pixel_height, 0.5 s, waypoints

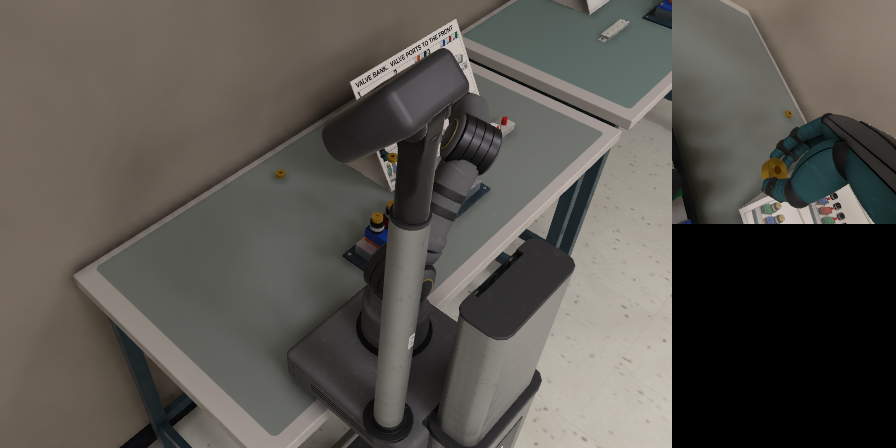R 132 1012 1215, 1 100 1, -96 0 29, 17, tips 12 24 104, 20 54 106, 6 55 105. Base. Camera 1173, 0 71 70, 100 0 0

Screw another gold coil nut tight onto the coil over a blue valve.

R423173140499451501486t502519494i498489496m500492497 B500500500
